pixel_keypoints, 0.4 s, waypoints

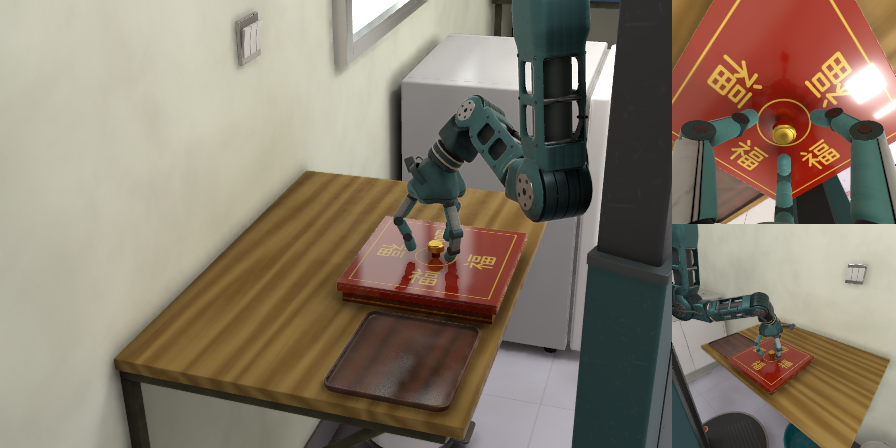R 178 34 1649, 4 90 43, 100 0 -9, 70, tips 0 -43 152, 38 22 152, -38 22 152. Base. Camera 820, -4 -90 -43

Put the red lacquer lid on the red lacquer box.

R604380474573470480625475482t500500500i500499500m500500500 B500500500
